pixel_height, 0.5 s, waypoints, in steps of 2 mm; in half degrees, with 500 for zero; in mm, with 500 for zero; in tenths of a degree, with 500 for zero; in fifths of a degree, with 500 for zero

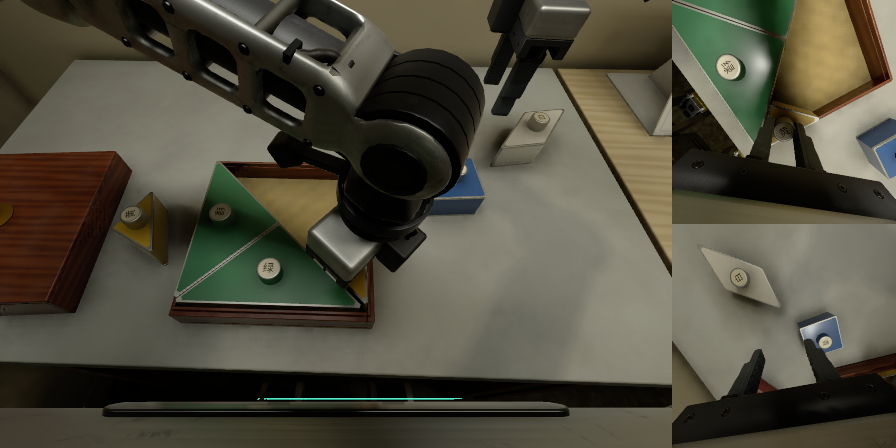R 216 258 371, 0 100 0, -10 0 -100, 56. L 20 322 157, -11 99 11, 69 -1 72, 27. Base. Head 0 58. Camera 1258, 0 85 53, 100 0 0

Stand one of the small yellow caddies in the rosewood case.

R493088500500501500500 L352258465500500500515 B500500500
